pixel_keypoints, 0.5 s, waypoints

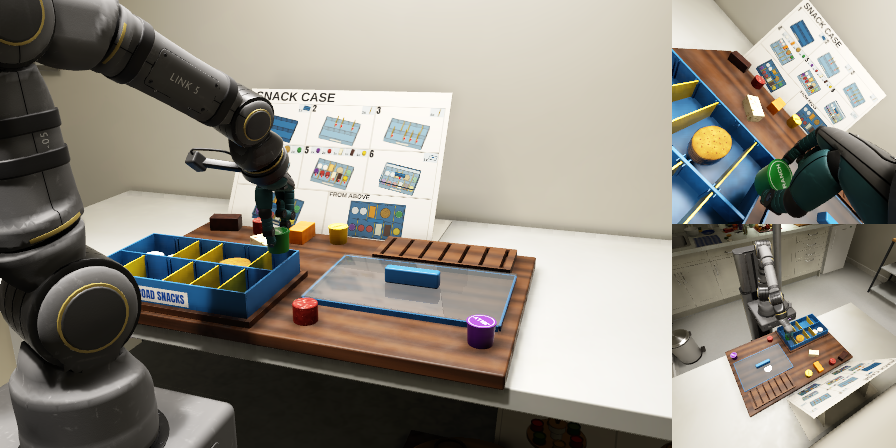R -84 15 929, 2 95 31, 37 -29 88, 18, tips 12 18 104, 13 59 105, 6 38 53. Base. Camera 406, -2 -95 -31

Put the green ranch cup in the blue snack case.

R431398515431522523437514508t501512498i501488497m500500500 B500500500
